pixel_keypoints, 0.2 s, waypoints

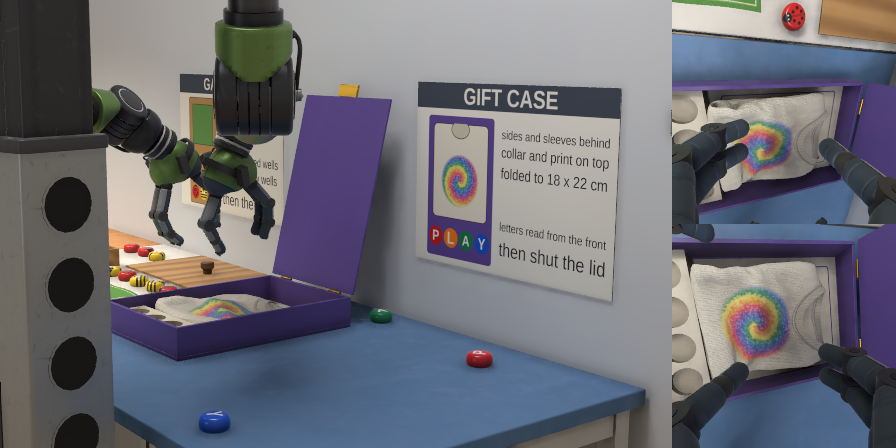R -155 21 1722, 11 89 43, 76 -35 54, 61, tips 0 -40 146, 12 38 146, -12 38 147. L -241 6 1812, 25 93 28, 79 -36 50, 61, tips 0 40 146, 12 -38 147, -12 -38 146. Base. Camera 454, 0 -99 -16

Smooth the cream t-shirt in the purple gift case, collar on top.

R394418500382535499427505502t500493500i500508500m500508500 L339407501382492502337520500t500507500i500492500m500492500 B501500500
